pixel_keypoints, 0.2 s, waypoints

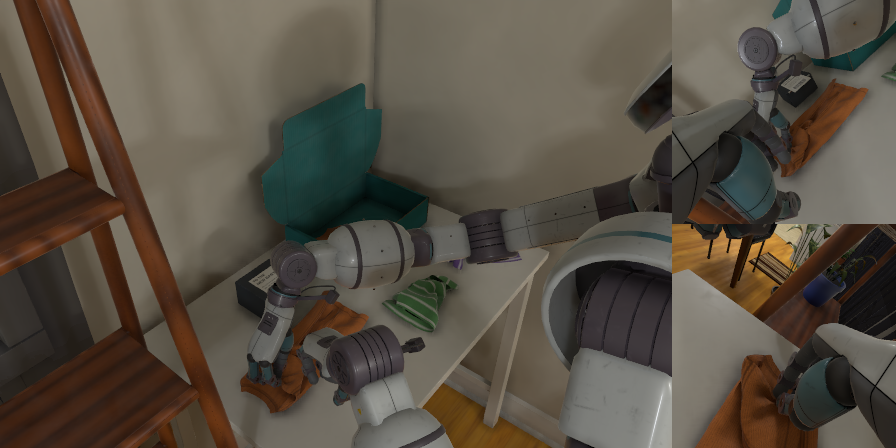R -127 322 1213, 5 77 63, -60 53 -60, 0, tips 21 58 149, 31 69 153, 6 69 153. L -11 290 1025, -3 76 64, 56 55 -62, 39, tips 21 -28 153, 30 -88 155, 6 -88 154. Base. Camera 999, -1 -81 -58

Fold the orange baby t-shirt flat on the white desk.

R437651498445705495439714494t503511496i499488496m501496498 L495675500501753502485721499t500500500i500500500m500500500 B500500500
